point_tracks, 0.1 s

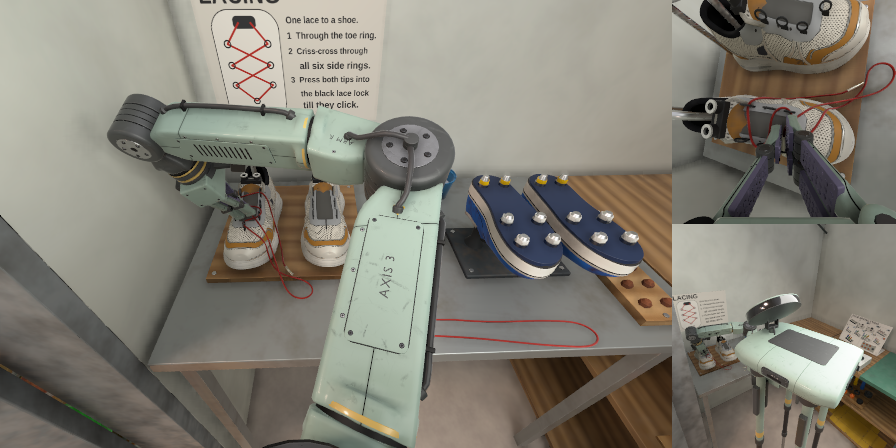R -198 -32 630, 28 41 87, 18 87 -47, 5. Base. Head -17 41. Camera 517, 0 -75 -66
0: (203.2, 176.8, 0.526)
1: (240.9, 202.8, 0.636)
2: (241.3, 212.7, 0.625)
base: (0.000, 0.000, 0.000)
head: (-0.299, 0.722)

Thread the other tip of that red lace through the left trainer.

0: (199.1, 173.7, 0.515)
1: (238.5, 192.2, 0.634)
2: (236.6, 219.3, 0.606)
